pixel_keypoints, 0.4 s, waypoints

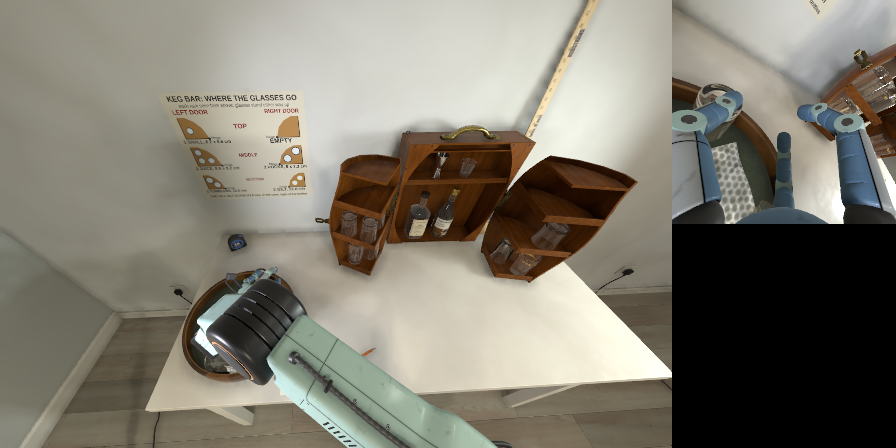R -217 177 771, 34 -42 84, 93 5 -36, 57, tips 0 -60 147, 23 13 147, -21 12 147. Base. Head -3 43. Camera 784, 0 -73 -68

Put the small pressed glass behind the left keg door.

R395624489413583488429592498t500501500i500500500m500500500 B500500500
